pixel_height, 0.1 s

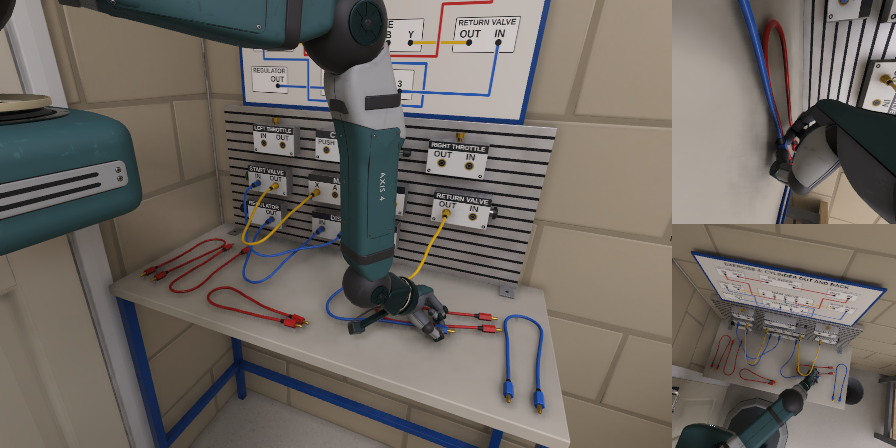R 221 461 556, 67 72 -19, 33 -6 94, 0, tips 18 38 105, 18 63 108, 7 44 67. Camera 466, 1 39 92, 100 -2 0

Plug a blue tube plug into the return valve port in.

R444331004500500500499t502516489i504480488m500500497
